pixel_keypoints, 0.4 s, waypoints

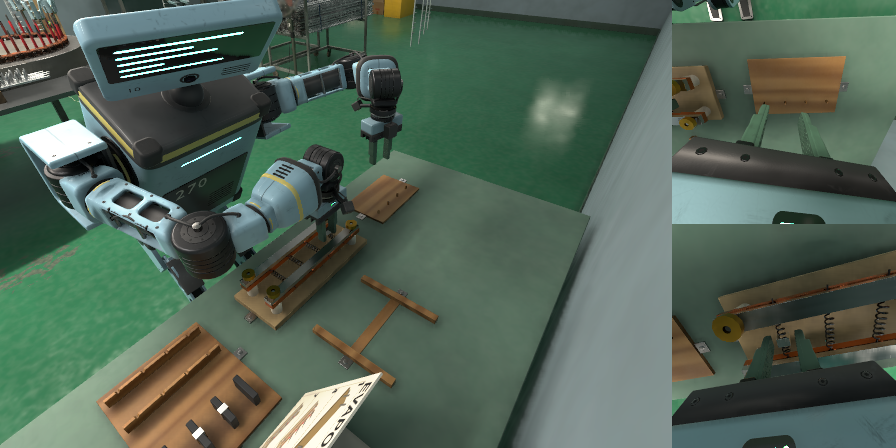R -22 22 929, 3 75 66, -62 53 -58, 30. L 126 -193 1028, 2 76 65, 80 -40 44, 41. Base. Camera 674, -2 -76 -65

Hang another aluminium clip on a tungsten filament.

R478449419488500428475517425 L545340500 B500500500
